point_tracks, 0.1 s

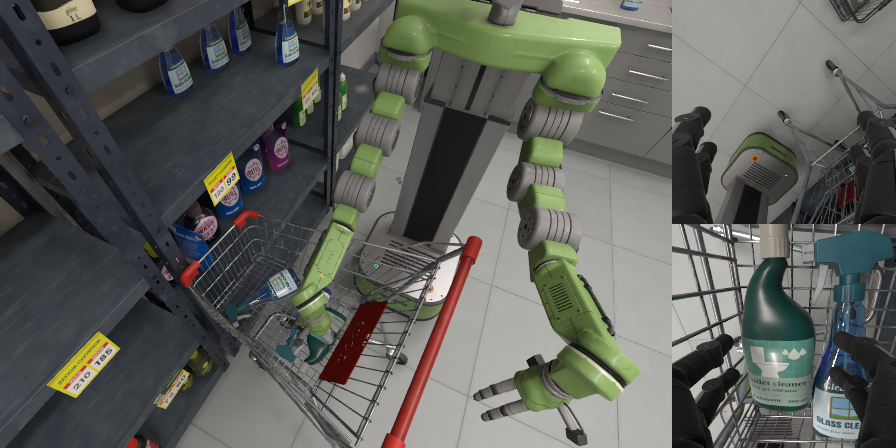R -54 338 1057, 5 59 80, -86 -38 34, 89, tips 18 -53 146, 18 52 147, -18 52 147, -18 -52 147. L 367 355 690, -4 61 79, -98 12 -14, 126, tips 18 74 147, 18 -74 147, -18 -74 147, -18 74 147. Camera 1622, 3 -61 -79
0: (313.5, 317.3, 0.961)
1: (332.6, 340.3, 1.038)
2: (303.0, 323.2, 1.075)
3: (0.018, -0.053, 0.146)
4: (0.018, 0.052, 0.147)
5: (-0.018, 0.052, 0.147)
6: (-0.018, -0.052, 0.147)
10: (547.1, 384.2, 0.595)
11: (482.6, 405.1, 0.680)
12: (548.0, 391.1, 0.700)
13: (0.018, 0.074, 0.147)
14: (0.018, -0.074, 0.147)
15: (-0.018, -0.074, 0.147)
16: (-0.018, 0.074, 0.147)

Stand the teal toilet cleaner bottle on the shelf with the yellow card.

0: (314.3, 317.3, 0.966)
1: (333.3, 340.8, 1.042)
2: (303.8, 323.9, 1.079)
4: (0.018, 0.052, 0.146)
5: (-0.018, 0.052, 0.146)
6: (-0.018, -0.053, 0.146)
10: (547.0, 384.2, 0.595)
11: (482.5, 405.1, 0.680)
12: (547.9, 391.1, 0.700)
